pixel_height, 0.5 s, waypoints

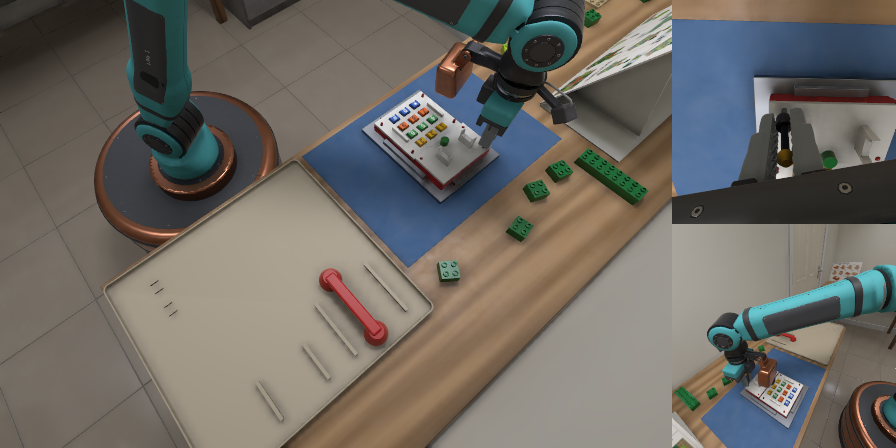R 262 575 442, 0 100 0, -59 0 -81, 13. Camera 646, -3 91 42, 100 3 0

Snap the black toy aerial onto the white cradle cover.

R486140059498500501487
